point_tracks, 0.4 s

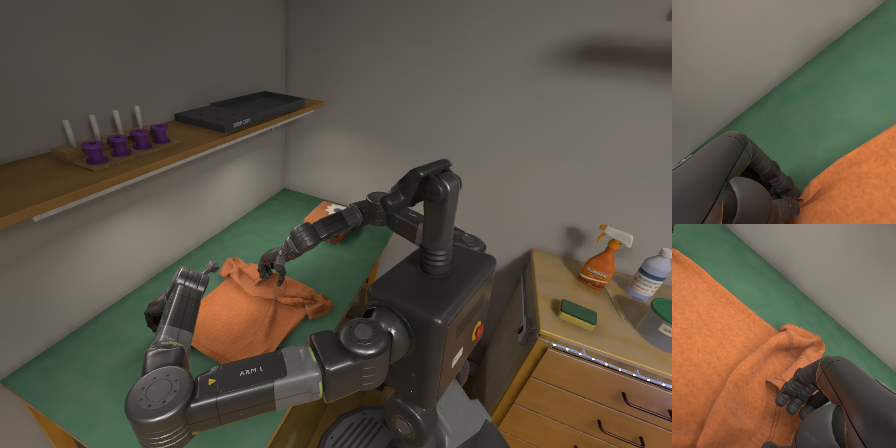R -206 181 1090, -9 85 53, -90 -29 32, 36, tips 15 21 125, 21 72 126, 4 72 125, -12 73 122, -28 75 110. L -442 272 918, -7 85 52, 92 25 -29, 0, tips 15 -40 125, 22 -51 126, 2 -48 126, -13 -47 122, -28 -49 109. Base. Camera 776, 8 -85 -52
0: (270.9, 248.9, 1.027)
1: (278.8, 281.7, 1.082)
2: (264.2, 275.8, 1.099)
3: (0.015, 0.021, 0.125)
4: (0.021, 0.072, 0.126)
5: (0.004, 0.072, 0.125)
6: (-0.012, 0.073, 0.122)
7: (-0.028, 0.075, 0.110)
10: (164.2, 289.9, 0.855)
11: (175.8, 324.0, 0.915)
12: (170.1, 321.5, 0.921)
13: (0.015, -0.040, 0.125)
14: (0.022, -0.051, 0.126)
15: (0.002, -0.048, 0.126)
16: (-0.013, -0.047, 0.122)
17: (-0.028, -0.049, 0.109)
base: (0.000, 0.000, 0.000)

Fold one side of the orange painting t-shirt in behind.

0: (271.2, 254.4, 1.036)
1: (278.7, 286.6, 1.091)
2: (264.3, 280.6, 1.108)
6: (-0.012, 0.072, 0.121)
10: (164.2, 289.9, 0.855)
11: (175.8, 324.0, 0.915)
12: (170.0, 321.6, 0.921)
13: (0.021, -0.082, 0.101)
14: (0.018, -0.025, 0.113)
15: (0.006, -0.037, 0.119)
